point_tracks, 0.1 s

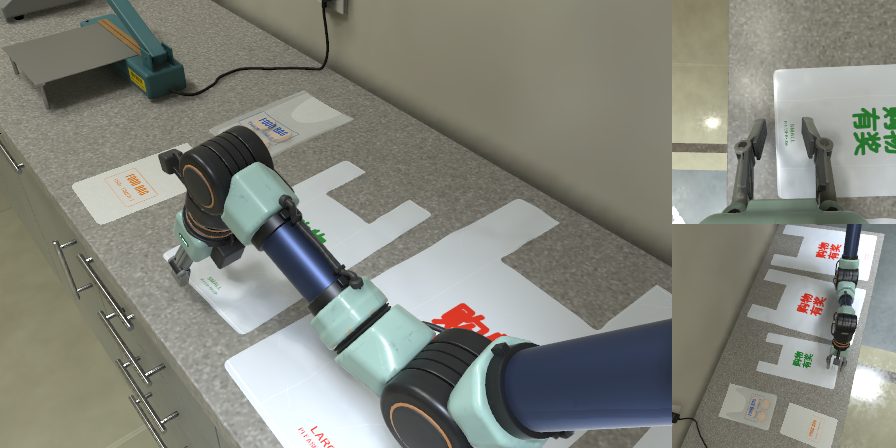R -179 53 814, -30 46 84, 75 -43 51, 46. Camera 608, 0 -76 -65
0: (211.2, 221.5, 0.713)
1: (177.2, 275.3, 0.797)
2: (219.9, 252.2, 0.830)

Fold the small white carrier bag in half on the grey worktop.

0: (212.5, 225.7, 0.715)
1: (178.4, 279.0, 0.799)
2: (221.0, 255.7, 0.832)
